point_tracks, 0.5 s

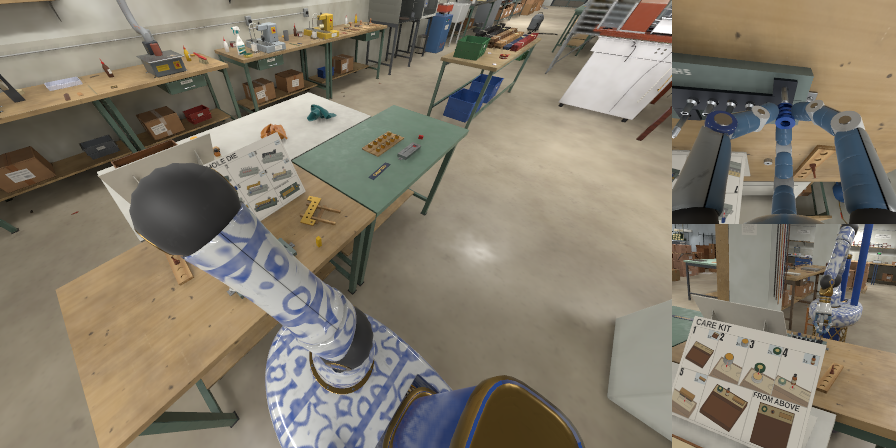R -315 178 742, -21 55 81, -90 23 -38, 15, tips 0 -15 146, 14 9 146, -12 7 147. Base. Camera 761, 0 -65 -76
0: (234.2, 262.1, 0.644)
1: (245.4, 275.1, 0.748)
2: (234.4, 278.5, 0.735)
3: (0.000, -0.015, 0.146)
4: (0.014, 0.009, 0.146)
5: (-0.012, 0.007, 0.147)
base: (0.000, 0.000, 0.000)

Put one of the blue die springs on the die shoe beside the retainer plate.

0: (235.5, 263.9, 0.652)
1: (244.1, 277.2, 0.753)
2: (237.8, 279.1, 0.745)
3: (0.001, -0.009, 0.143)
4: (0.005, 0.003, 0.142)
5: (-0.007, 0.005, 0.145)
